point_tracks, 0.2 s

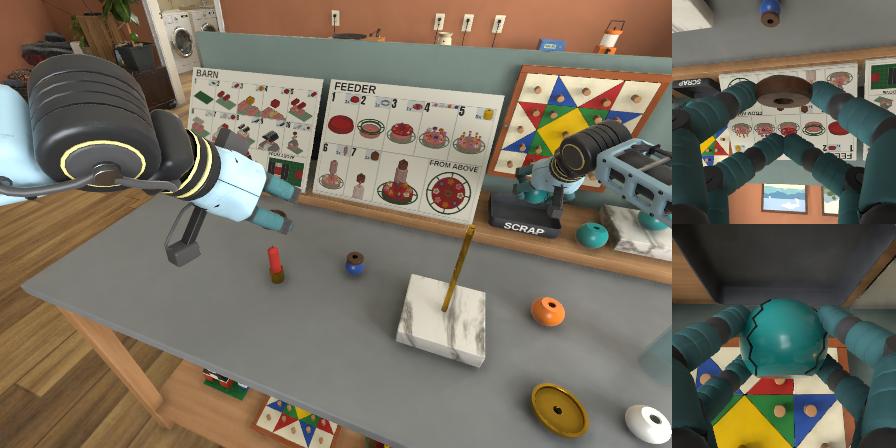R 448 -76 705, 20 19 96, -95 -19 24, 39, tips 19 -28 130, 19 28 131, -19 27 131, -19 -28 131. L -79 -24 413, 38 19 91, -85 -33 42, 29, tips 19 22 130, 19 -23 131, -19 -6 125, -19 6 125. Base. Head -11 38. Camera 504, 0 -79 -62
0: (561.5, 169.7, 0.590)
1: (550.0, 191.0, 0.698)
2: (520.7, 186.7, 0.712)
3: (0.019, -0.028, 0.130)
4: (0.019, 0.028, 0.131)
5: (-0.019, 0.027, 0.131)
6: (-0.019, -0.028, 0.131)
10: (207.1, 174.8, 0.304)
11: (261.1, 199.2, 0.424)
12: (289.8, 210.6, 0.403)
13: (0.019, 0.022, 0.130)
14: (0.019, -0.023, 0.131)
15: (-0.019, -0.006, 0.125)
16: (-0.019, 0.006, 0.125)
base: (0.000, 0.000, 0.000)
head: (-0.200, 0.660)

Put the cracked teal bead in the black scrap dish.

0: (553.6, 181.7, 0.616)
1: (540.2, 199.8, 0.726)
2: (519.1, 196.6, 0.737)
3: (0.018, -0.008, 0.124)
4: (0.020, -0.007, 0.116)
5: (-0.018, -0.007, 0.116)
6: (-0.018, 0.007, 0.117)
10: (207.0, 174.8, 0.304)
11: (265.2, 200.9, 0.420)
12: (285.3, 208.9, 0.406)
13: (0.019, 0.003, 0.123)
14: (0.019, 0.008, 0.118)
15: (-0.019, 0.006, 0.120)
16: (-0.019, -0.006, 0.119)
